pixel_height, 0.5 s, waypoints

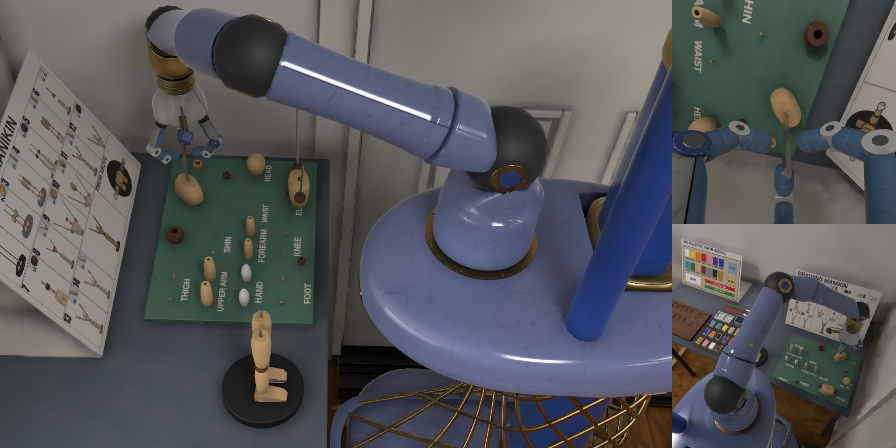R -210 1045 1081, 1 100 1, -96 1 27, 28, tips 0 -21 133, 19 11 132, -20 11 133. Base. Camera 1160, 3 75 66, 100 -5 0

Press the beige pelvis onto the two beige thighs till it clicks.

R187171065500500500484t500506500i493495500m509495500
